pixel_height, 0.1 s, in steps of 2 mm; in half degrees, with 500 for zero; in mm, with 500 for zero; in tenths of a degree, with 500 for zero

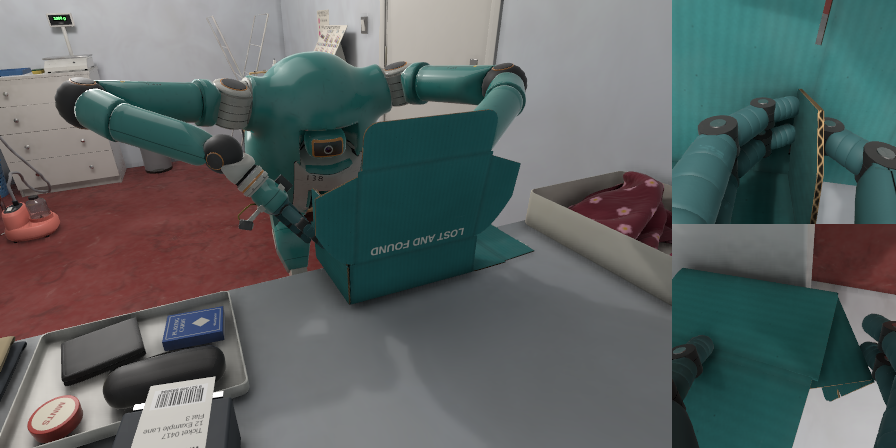R -59 385 699, 68 73 -8, -27 34 90, 113, tips 0 -64 146, 12 66 147, -12 67 146. L 212 441 712, -3 99 14, 86 -4 50, 0, tips 0 18 143, 12 4 144, -12 3 142. Base. Camera 1238, -2 46 89, 100 4 0

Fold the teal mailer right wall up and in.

R317232434491495501502t500498500i500500500m500500500 L447260389501500502500t500485495i500508496m500507498 B500500500
